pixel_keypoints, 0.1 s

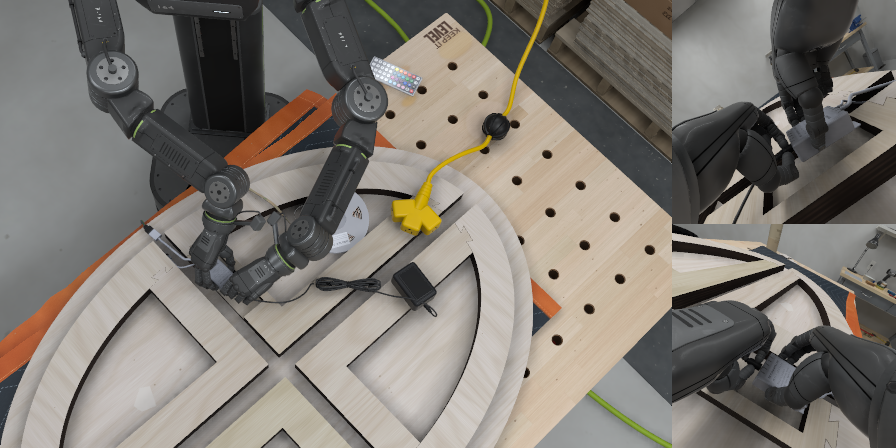R -226 103 1641, 18 58 79, -68 66 -33, 34, tips 13 16 105, 19 63 105, 5 62 106, -9 36 47, -18 35 42. L -206 134 1641, -48 47 74, 66 -35 66, 2, tips 14 -26 91, 16 -43 91, 6 -38 52, -8 -36 47, -18 -35 43. Camera 1643, 6 -38 -92

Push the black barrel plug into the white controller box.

R367525500392566499379586501t503532489i499484496m499484495r500500500l500500500 L423563499401599498394605500t501494498i501506496r500500501l501500501
